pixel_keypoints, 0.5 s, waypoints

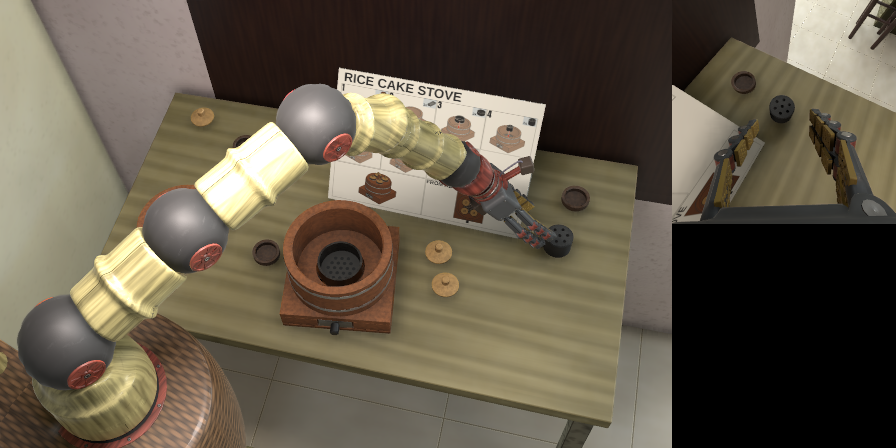R 390 -6 1701, 64 36 68, 22 76 -61, 76. Base. Camera 2368, -8 -53 -85

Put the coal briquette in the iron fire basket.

R688466518711472516729526516 B500500500
